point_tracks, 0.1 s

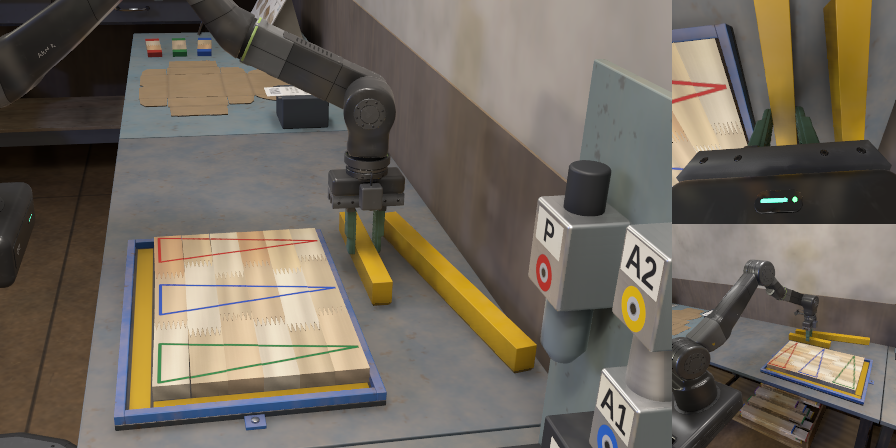R 44 32 1354, -2 91 41, 98 -5 17, 29. Base. Camera 619, 2 -91 -41
0: (365.8, 172.2, 1.305)
1: (347.4, 244.3, 1.349)
2: (378.1, 242.6, 1.358)
base: (0.000, 0.000, 0.000)

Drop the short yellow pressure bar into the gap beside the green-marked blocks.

0: (365.8, 168.7, 1.302)
1: (356.7, 240.6, 1.350)
2: (369.1, 239.9, 1.353)
